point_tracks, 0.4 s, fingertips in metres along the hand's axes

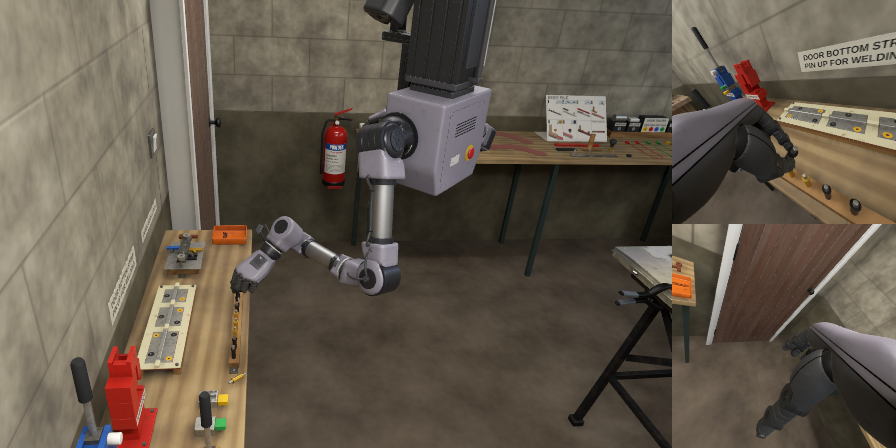R 159 -339 2122, -5 88 47, -78 -33 53, 96, tips 15 -12 123, 26 105 124, 5 106 125, -16 106 122, -40 102 103. L -284 191 1541, -39 78 49, 53 -24 81, 1, tips 14 -34 124, 21 -56 126, 5 -44 68, -12 -41 60, -27 -39 55. Base. Camera 1892, 5 -88 -46
0: (377.3, 109.3, 2.066)
1: (386.6, 142.2, 2.091)
2: (362.9, 135.2, 2.153)
3 thumb: (0.015, -0.012, 0.123)
4 index: (0.026, 0.105, 0.124)
5 middle: (0.005, 0.106, 0.125)
6 ring: (-0.016, 0.106, 0.122)
7 little: (-0.040, 0.102, 0.103)
10: (250.3, 257.7, 1.483)
11: (239.9, 287.3, 1.549)
12: (235.1, 289.7, 1.533)
13 thumb: (0.014, -0.034, 0.124)
14 index: (0.021, -0.056, 0.126)
15 middle: (0.005, -0.044, 0.068)
16 ring: (-0.012, -0.041, 0.060)
17 little: (-0.027, -0.039, 0.055)
base: (0.000, 0.000, 0.000)

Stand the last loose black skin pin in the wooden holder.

0: (377.3, 109.3, 2.066)
1: (386.6, 142.2, 2.091)
2: (362.8, 135.2, 2.153)
10: (257.2, 257.2, 1.566)
11: (240.4, 277.0, 1.644)
12: (237.1, 280.4, 1.627)
13 thumb: (0.015, -0.039, 0.123)
14 index: (0.021, -0.051, 0.124)
15 middle: (0.005, -0.044, 0.067)
